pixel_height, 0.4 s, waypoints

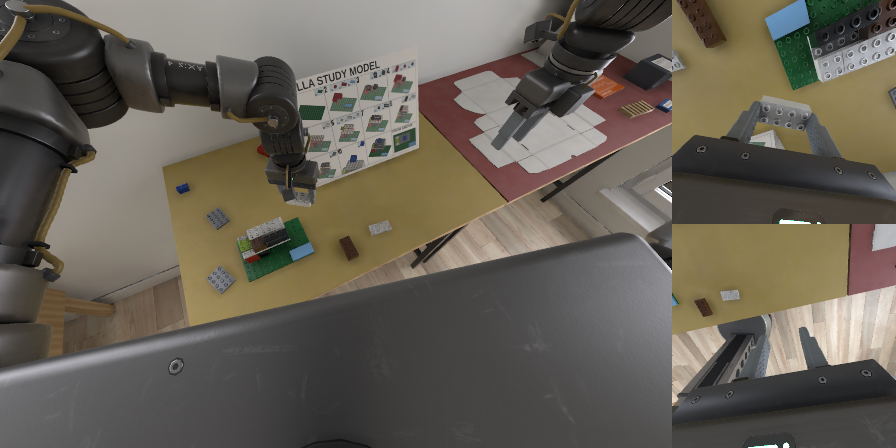R 328 313 346, -1 100 -1, 90 1 44, 42. L -98 512 348, 0 100 1, -99 0 17, 63. Camera 627, 0 89 46, 100 0 0

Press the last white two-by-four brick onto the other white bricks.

R509136314500500500500 L270207141499448500485
